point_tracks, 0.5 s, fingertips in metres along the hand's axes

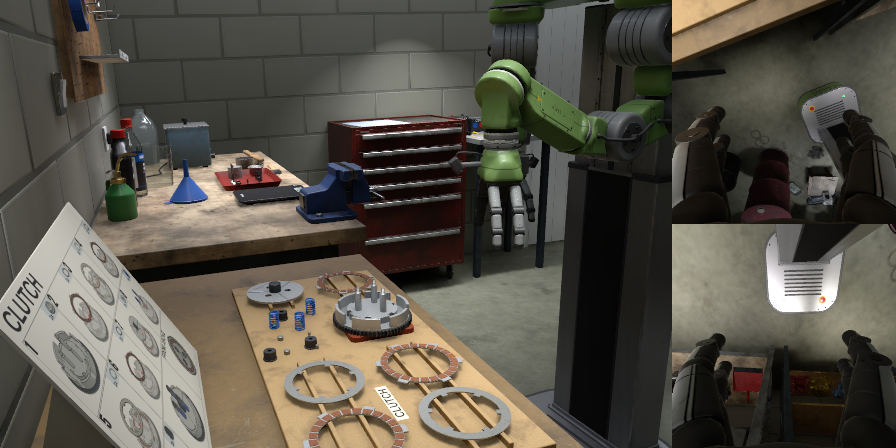R 442 -32 1492, 4 96 26, 38 23 -90, 126, tips 18 -74 147, 18 74 147, -18 74 147, -18 -74 147. L 295 11 1048, 4 97 26, 4 -26 97, 126, tips 18 74 147, 18 -74 147, -18 -74 147, -18 74 147. Base. Camera 430, -4 -96 -26
0: (507.1, 164.9, 1.461)
1: (487.9, 205.2, 1.558)
2: (524.3, 216.9, 1.427)
3 thumb: (0.018, -0.074, 0.147)
4 index: (0.018, 0.074, 0.147)
5 middle: (-0.018, 0.074, 0.147)
6 ring: (-0.018, -0.074, 0.147)
10: (499.1, 163.5, 1.018)
11: (488.2, 218.9, 1.119)
12: (506.8, 240.4, 0.978)
13 thumb: (0.018, 0.074, 0.147)
14 index: (0.018, -0.074, 0.147)
15 middle: (-0.018, -0.074, 0.147)
16 ring: (-0.018, 0.074, 0.147)
base: (0.000, 0.000, 0.000)

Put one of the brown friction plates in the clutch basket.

0: (507.8, 164.7, 1.463)
1: (488.5, 205.0, 1.559)
2: (524.9, 216.6, 1.428)
10: (500.0, 162.5, 1.019)
11: (489.1, 217.8, 1.120)
12: (507.3, 239.2, 0.979)
base: (0.038, 0.009, 0.000)
